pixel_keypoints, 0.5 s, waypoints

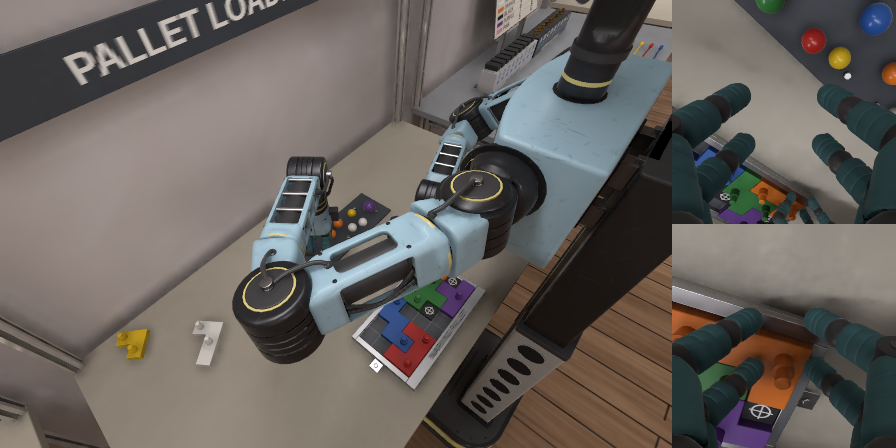R 224 91 889, 8 67 74, 41 -70 59, 24, tips 19 -20 131, 19 20 131, -19 21 131, -19 -22 131. L -35 49 805, 8 64 76, 2 -76 64, 40, tips 19 28 131, 19 -28 131, -19 -28 131, -19 28 131. Base. Camera 1651, -8 -64 -76

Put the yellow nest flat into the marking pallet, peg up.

R594472425585536429591513436t500500500i500501500m500500500r500502500 L478479500485517497484543503t500500500i500500500m500499501r500501501 B500500500
